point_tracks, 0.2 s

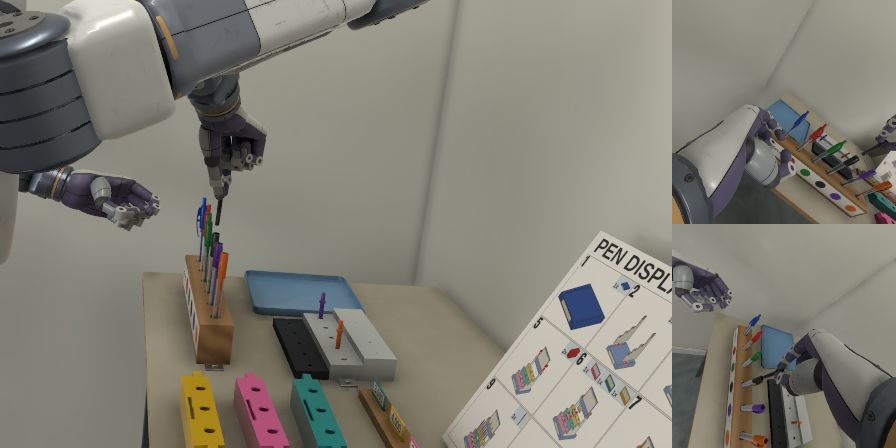R -159 -50 1211, -6 95 31, 27 -29 92, 0, tips 15 39 124, 17 57 125, 7 45 65, -10 41 58, -21 41 53. L -297 -10 1359, 72 55 -43, -57 12 -81, 7, tips 18 -31 106, 18 -63 108, 6 -44 74, -10 -41 66, -22 -39 60. Camera 1245, 13 -96 -23
0: (222.5, 101.5, 1.173)
1: (218.1, 188.9, 1.202)
2: (223.7, 185.3, 1.220)
3: (0.015, 0.039, 0.124)
4: (0.017, 0.057, 0.125)
5: (0.007, 0.045, 0.065)
6: (-0.010, 0.041, 0.058)
7: (-0.021, 0.041, 0.053)
10: (98.3, 176.1, 1.410)
11: (138.1, 217.6, 1.348)
12: (151.0, 215.7, 1.370)
13: (0.018, -0.031, 0.106)
14: (0.018, -0.063, 0.108)
15: (0.006, -0.044, 0.074)
16: (-0.010, -0.041, 0.066)
17: (-0.022, -0.039, 0.060)

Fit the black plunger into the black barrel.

0: (220.6, 107.6, 1.173)
1: (216.9, 194.7, 1.203)
2: (222.5, 190.9, 1.221)
3: (0.016, 0.045, 0.122)
4: (0.017, 0.052, 0.123)
6: (-0.011, 0.042, 0.058)
10: (98.3, 176.1, 1.410)
11: (138.0, 217.6, 1.348)
12: (151.1, 215.7, 1.370)
13: (0.018, -0.031, 0.107)
17: (-0.021, -0.039, 0.060)
